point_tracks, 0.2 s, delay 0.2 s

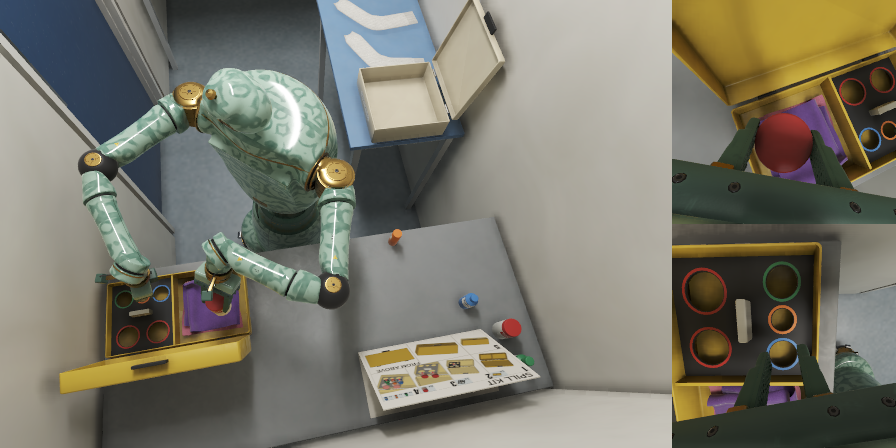R -570 192 1164, -25 40 88, -38 -88 29, 30. L -336 220 1086, -25 74 62, -92 -39 10, 55. Base. Camera 1304, 7 -37 -93
0: (136.6, 275.8, 1.058)
1: (146.7, 294.9, 1.156)
2: (142.7, 279.3, 1.171)
10: (217.3, 273.4, 1.011)
11: (202.9, 296.4, 1.090)
12: (226.7, 307.3, 1.083)
base: (0.000, 0.000, 0.000)

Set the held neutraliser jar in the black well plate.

0: (152.0, 240.6, 1.081)
1: (166.6, 260.0, 1.186)
2: (156.0, 248.5, 1.193)
10: (176.7, 285.7, 1.004)
11: (165.2, 306.5, 1.083)
12: (184.3, 318.4, 1.074)
